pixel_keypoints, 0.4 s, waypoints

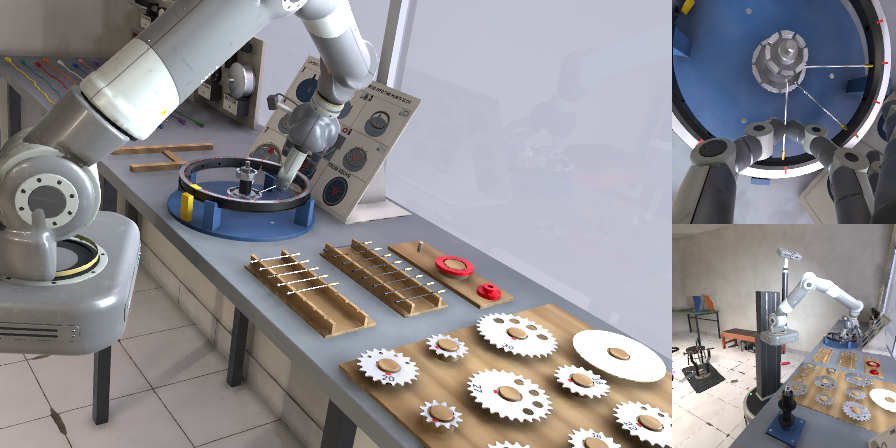R -102 -89 1412, -45 72 53, 23 -49 84, 0, tips 0 -11 176, 30 106 171, 0 10 178, -30 106 170. Base. Camera 552, 15 -91 -38

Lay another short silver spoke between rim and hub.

R461363498447442502450435502t500504499i500500499m500494498 B500500500
